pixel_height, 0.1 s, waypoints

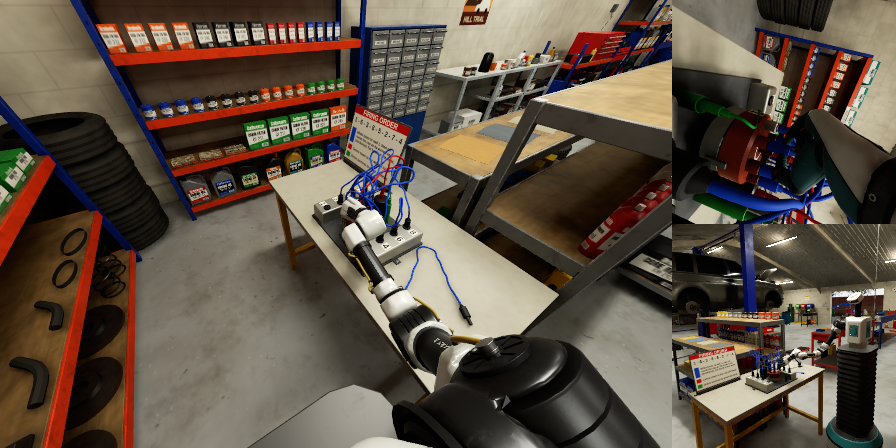R 81 566 697, 38 47 79, -90 -1 44, 7, tips 18 31 107, 18 61 110, 6 45 63, -10 43 56, -22 42 51. Base. Head -30 42. Camera 725, 0 67 74, 100 0 0

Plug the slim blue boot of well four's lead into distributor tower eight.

R356209159500500501506t499493500i499507498m500500502r501499501l501499501 B500500500 E501500
